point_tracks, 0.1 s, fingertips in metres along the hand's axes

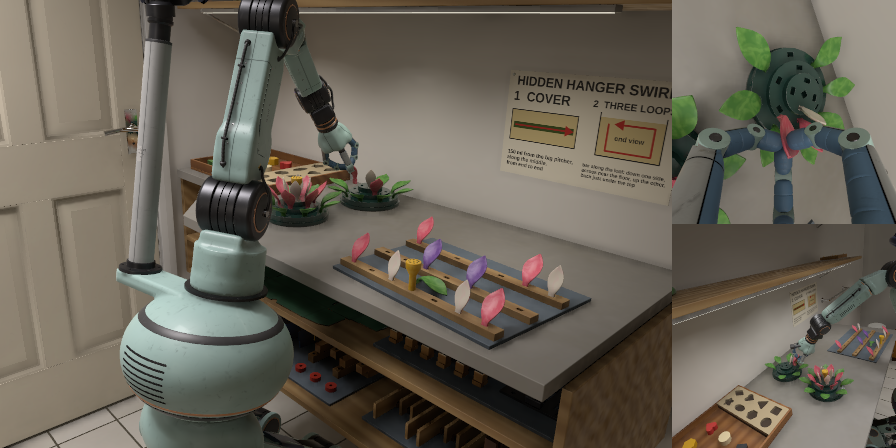R 37 -156 1664, 38 68 62, 91 -16 -38, 4, tips 0 -10 132, 10 6 133, -8 4 132. Base. Camera 499, 2 -95 -32
0: (331.5, 134.1, 1.590)
1: (344.2, 168.2, 1.669)
2: (352.0, 166.6, 1.659)
3 thumb: (0.000, -0.010, 0.132)
4 index: (0.010, 0.006, 0.133)
5 middle: (-0.008, 0.004, 0.132)
base: (0.000, 0.000, 0.000)

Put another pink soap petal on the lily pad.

0: (332.2, 137.2, 1.604)
1: (345.5, 170.5, 1.683)
2: (352.0, 169.1, 1.675)
3 thumb: (0.000, -0.007, 0.130)
4 index: (0.002, 0.000, 0.126)
5 middle: (-0.004, 0.006, 0.130)
